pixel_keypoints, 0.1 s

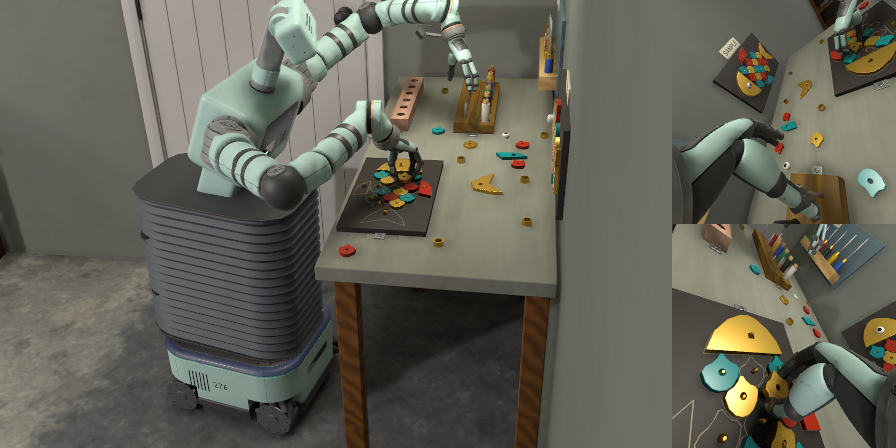R 163 -117 1913, 5 87 50, 88 -28 39, 28, tips 12 19 104, 17 59 105, 3 61 105. L 334 -379 2134, 6 86 50, -46 -42 79, 81, tips 13 10 103, 18 -89 104, 3 -90 105. Base. Camera 897, -6 -87 -50

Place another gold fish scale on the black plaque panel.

R566358501560430502572424499t501506499i500497499m500497499 B500500500
